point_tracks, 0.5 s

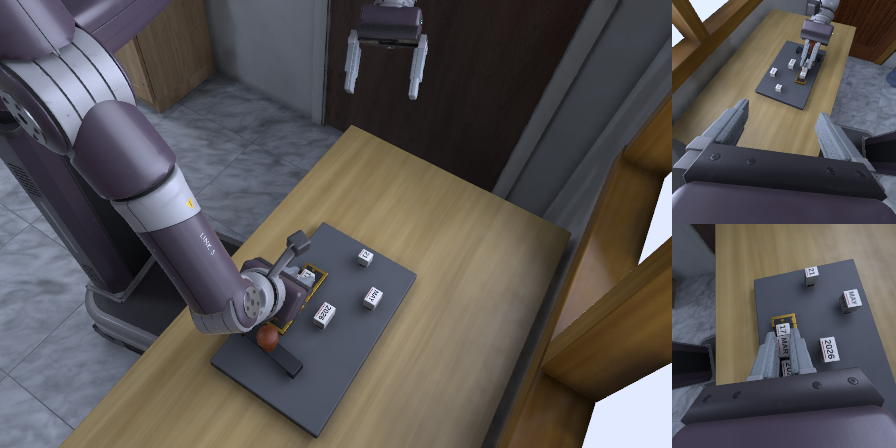R -60 90 779, 31 -2 95, 84 47 -26, 19. L 73 -222 791, -15 99 5, -96 -16 23, 94. Base. Camera 1546, 6 -57 -82
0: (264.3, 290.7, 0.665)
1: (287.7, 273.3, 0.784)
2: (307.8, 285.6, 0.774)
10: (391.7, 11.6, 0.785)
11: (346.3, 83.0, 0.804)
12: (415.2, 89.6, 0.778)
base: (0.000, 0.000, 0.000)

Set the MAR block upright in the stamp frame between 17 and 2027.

0: (264.8, 291.5, 0.669)
1: (292.5, 277.3, 0.786)
2: (302.9, 283.6, 0.781)
10: (391.7, 11.7, 0.785)
11: (346.2, 83.1, 0.804)
12: (415.2, 89.6, 0.778)
